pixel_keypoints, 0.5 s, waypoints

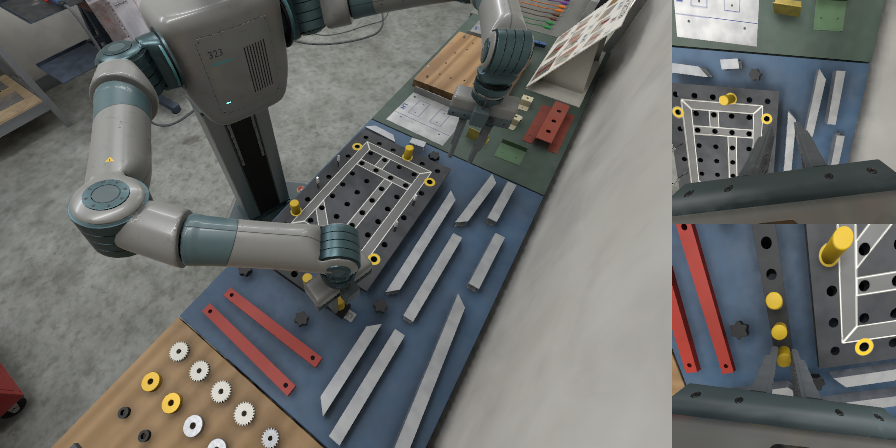R 8 179 724, 2 53 85, 80 -52 31, 23. L 315 -176 795, 2 53 85, 92 32 -22, 38. Base. Camera 755, -2 -53 -85

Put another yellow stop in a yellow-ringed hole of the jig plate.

R503566419497607433509594429 L641336500635399500612390500 B500500500
